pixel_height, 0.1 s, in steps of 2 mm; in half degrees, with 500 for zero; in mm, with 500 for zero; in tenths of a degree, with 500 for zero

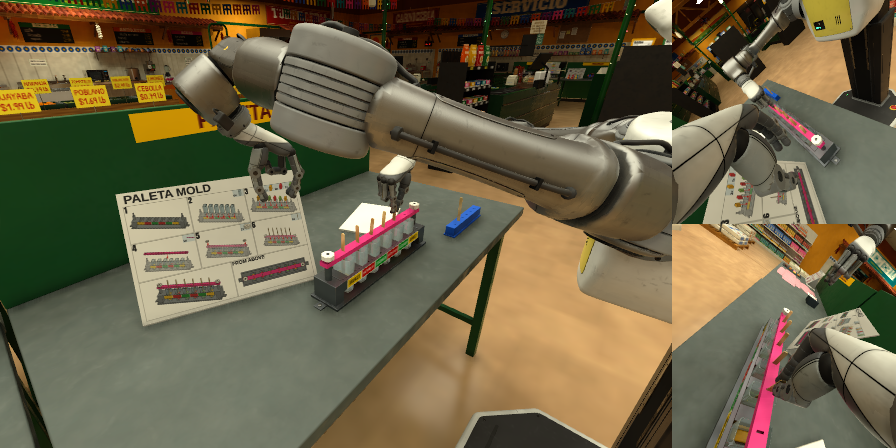R 157 374 859, -4 100 -6, -78 -7 -62, 0, tips 17 39 135, 19 54 135, 7 48 68, -11 46 61. L -123 242 642, 0 100 0, -85 0 -52, 41, tips 14 -22 134, 25 -79 136, 7 -80 135, -11 -43 71. Base. Camera 1328, -1 44 90, 100 1 0

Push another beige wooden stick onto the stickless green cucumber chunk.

R392207477500500500501t500498499i500506501m500500500r500499501 L277192543500500500499t500500500i500499500m500500500r500500500 B500500500
